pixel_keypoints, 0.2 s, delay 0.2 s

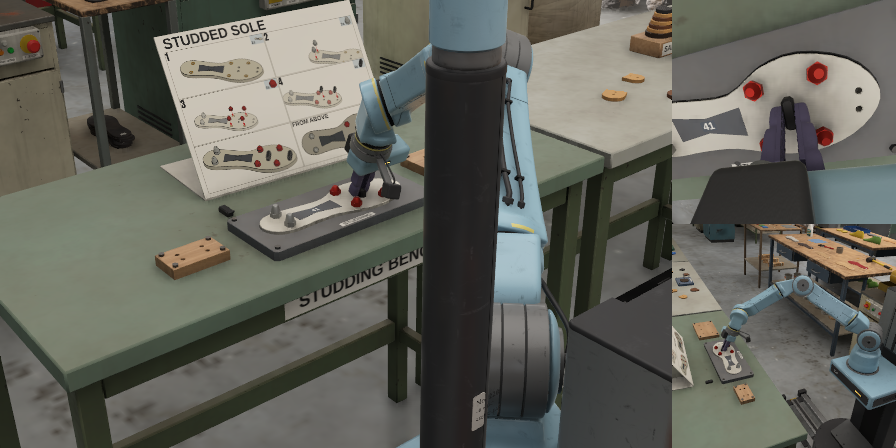R 36 -63 1648, -22 67 71, 80 -30 52, 10. Base. Camera 1608, -3 -89 -45

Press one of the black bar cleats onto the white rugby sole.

R538368500511450498530441502
